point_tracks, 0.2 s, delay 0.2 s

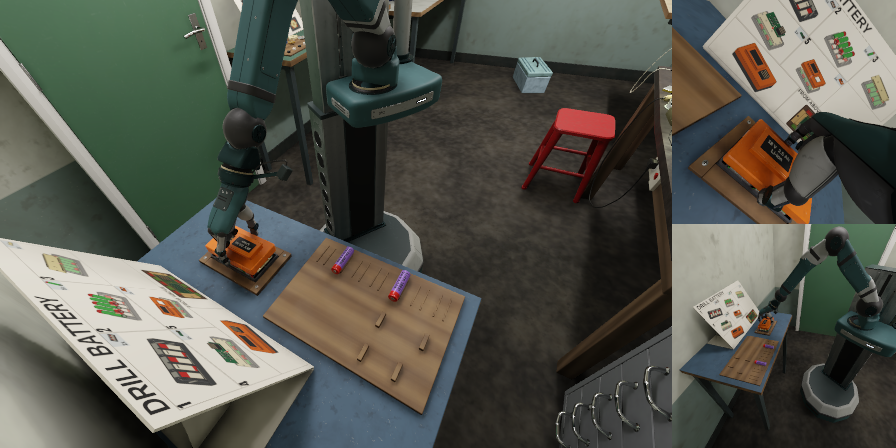R -201 46 632, 5 67 74, -52 65 -55, 47, tips 15 4 124, 15 89 125, 6 45 62. Base. Camera 522, -8 -69 -72
0: (220.4, 203.8, 0.543)
1: (250.1, 234.0, 0.651)
2: (227.9, 256.1, 0.614)
3: (0.015, 0.004, 0.124)
4: (0.015, 0.089, 0.125)
5: (0.006, 0.045, 0.062)
base: (0.000, 0.000, 0.000)

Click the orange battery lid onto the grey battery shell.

0: (221.6, 205.8, 0.545)
1: (248.5, 237.9, 0.649)
2: (231.5, 255.0, 0.620)
3: (0.015, 0.024, 0.123)
4: (0.016, 0.069, 0.124)
